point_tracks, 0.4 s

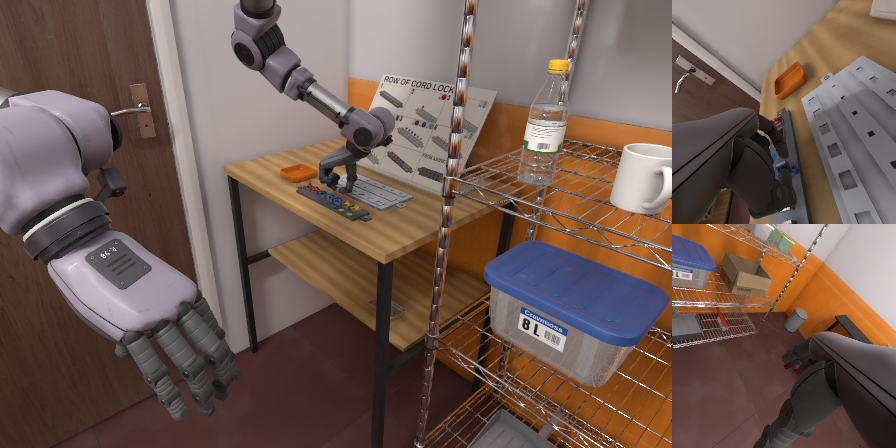R -156 132 413, 1 89 45, 94 15 -32, 96, tips 15 -12 123, 26 105 124, 5 106 125, -16 106 122, -40 102 103. L 2 -83 1145, -9 93 37, 80 29 -52, 5, tips 15 -32 108, 22 -61 110, 5 -44 74, -11 -40 66, -27 -38 59. Base. Camera 1273, -1 -89 -45
0: (145.6, 252.9, 0.359)
1: (124.3, 346.3, 0.432)
2: (223.9, 377.1, 0.395)
3: (0.015, -0.012, 0.123)
4: (0.026, 0.105, 0.124)
5: (0.005, 0.106, 0.125)
6: (-0.016, 0.106, 0.122)
7: (-0.040, 0.102, 0.103)
10: (340.1, 146.5, 1.101)
11: (339.5, 192.7, 1.139)
12: (331.9, 190.3, 1.152)
13: (0.015, -0.032, 0.108)
14: (0.022, -0.061, 0.110)
15: (0.005, -0.044, 0.074)
16: (-0.011, -0.040, 0.066)
17: (-0.027, -0.038, 0.059)
base: (0.000, 0.000, 0.000)

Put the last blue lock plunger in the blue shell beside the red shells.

0: (145.5, 253.2, 0.359)
1: (124.3, 346.6, 0.432)
2: (223.9, 377.3, 0.395)
10: (340.1, 152.3, 1.109)
11: (339.6, 198.0, 1.146)
12: (331.9, 195.5, 1.159)
14: (0.022, -0.060, 0.110)
